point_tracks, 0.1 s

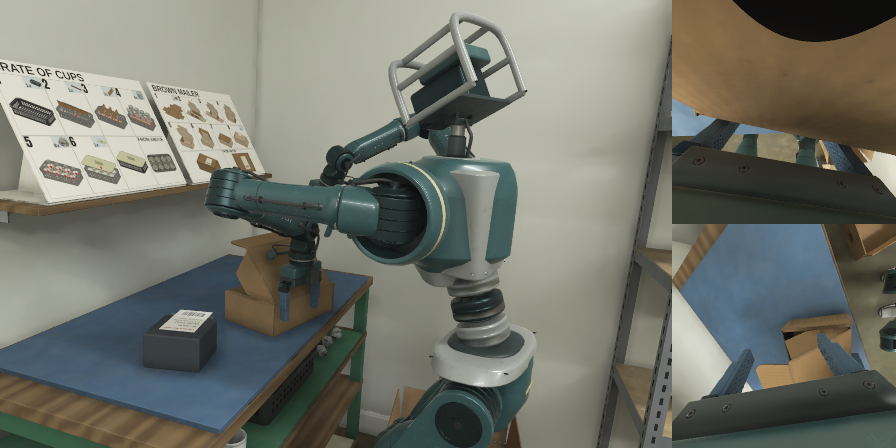R -60 1 1413, -34 87 37, 75 48 -45, 88. L -92 215 1230, -5 98 18, 56 -12 82, 110. Base. Camera 518, 6 -98 -19
0: (328.2, 186.6, 1.369)
1: (301.0, 214.6, 1.437)
2: (328.3, 232.6, 1.388)
10: (300.8, 262.2, 1.208)
11: (314.1, 301.4, 1.283)
12: (282.2, 315.1, 1.176)
base: (0.000, 0.000, 0.000)

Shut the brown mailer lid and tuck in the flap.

0: (326.7, 190.8, 1.344)
1: (298.0, 217.0, 1.415)
2: (324.8, 237.2, 1.368)
10: (300.8, 262.3, 1.208)
11: (314.1, 301.5, 1.283)
12: (282.3, 315.3, 1.176)
